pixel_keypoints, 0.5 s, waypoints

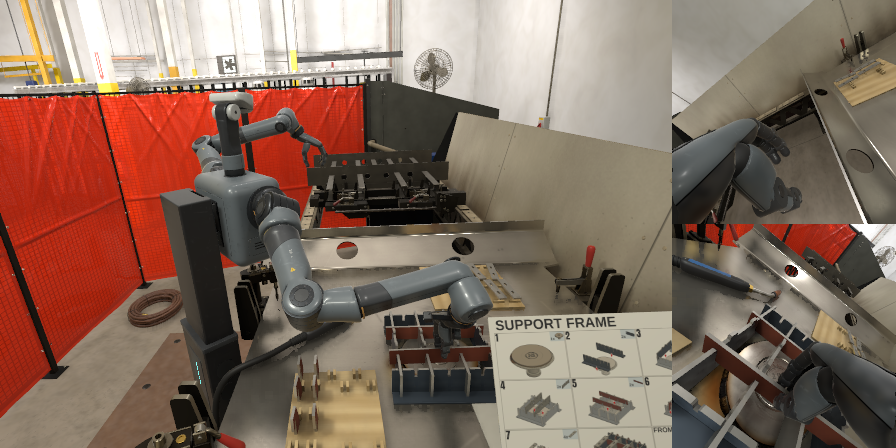R 270 319 939, 1 96 26, 0 -26 96, 0, tips 17 39 123, 24 56 124, 6 55 124, -14 43 56. L -92 -261 1604, 6 94 33, -96 14 -24, 45, tips 17 -16 123, 26 -78 125, 6 -77 125, -15 -78 121. Base. Camera 714, -5 -94 -34

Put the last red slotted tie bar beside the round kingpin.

R608626504605693507604689499t504524489i499484493m500488493r500500500 L476366500471409500485407500t500500500i500499500m500500500r500500500 B500500500
